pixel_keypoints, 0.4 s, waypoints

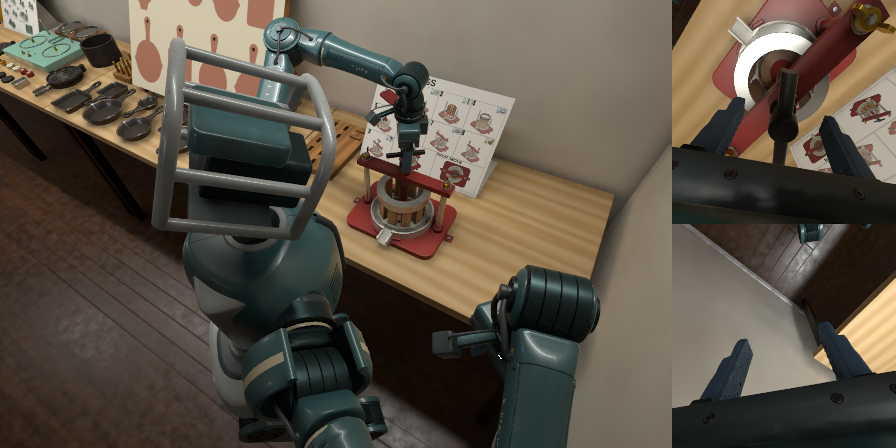R 212 203 512, 8 63 77, -29 -73 62, 69. L 175 -171 971, 8 62 78, 5 -78 62, 77. Base. Camera 896, -8 -64 -77

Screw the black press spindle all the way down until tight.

R683674500 L588351466579392470587432468 B500500500
